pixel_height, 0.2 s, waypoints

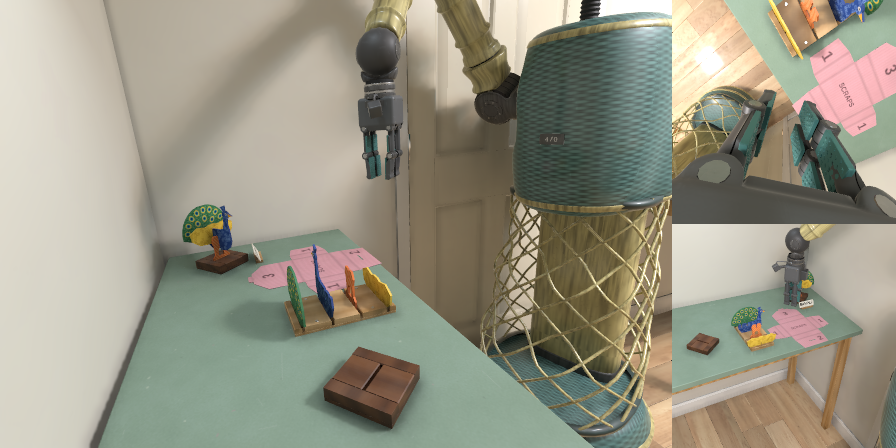R 93 116 773, 0 100 1, -85 0 53, 30. Camera 373, -2 29 96, 100 8 0

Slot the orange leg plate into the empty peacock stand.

R373176248499471500500
